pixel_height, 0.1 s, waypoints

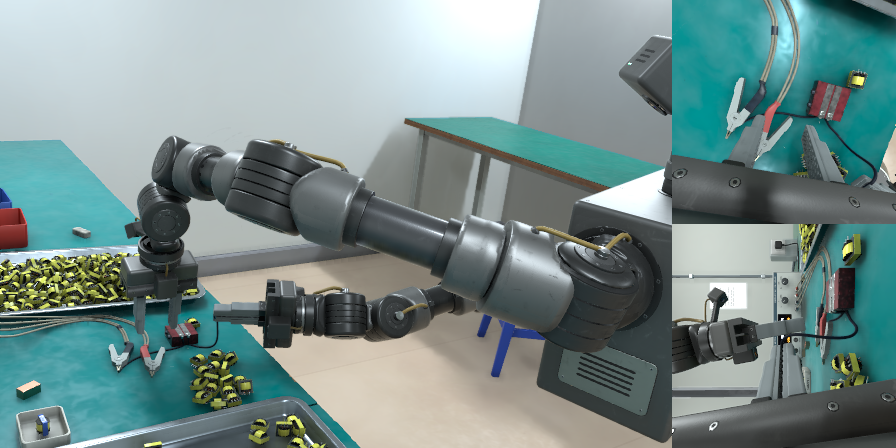R -140 532 1082, -99 0 -13, -3 97 22, 2. L -242 553 1069, -7 98 17, 88 -2 48, 43. Camera 614, 3 32 95, 100 -10 0

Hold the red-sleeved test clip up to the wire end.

R219312081500500500499 L154335040488521497500
